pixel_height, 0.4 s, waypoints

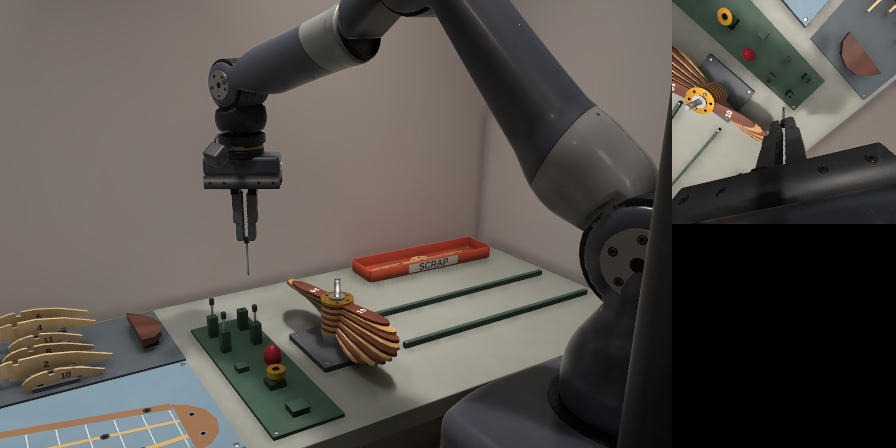R -138 306 926, 0 100 0, -100 0 0, 6. Base. Camera 476, 0 30 95, 100 0 0

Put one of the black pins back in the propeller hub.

R331231178500544501500 B500500500
